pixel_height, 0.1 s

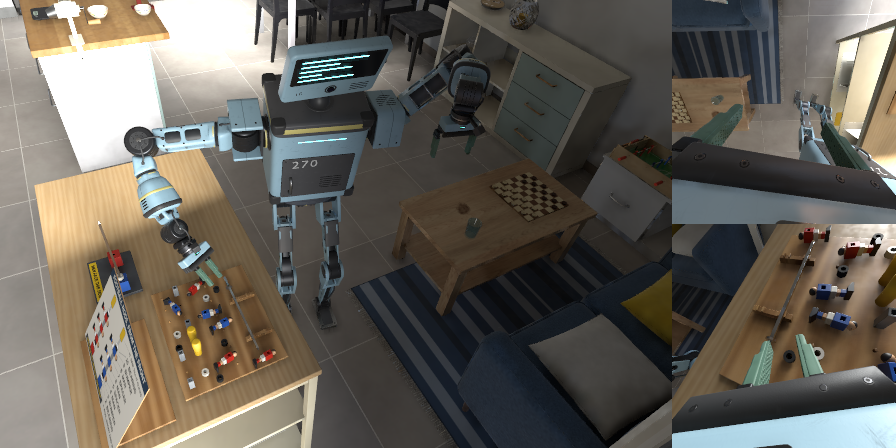R -318 1326 1024, 62 68 -38, -52 0 -86, 33. L 433 890 1236, 0 100 0, -97 0 -25, 110. Base. Camera 1403, 5 71 70, 100 -8 0

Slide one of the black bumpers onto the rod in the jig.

R214282052 L450151513 B500500500
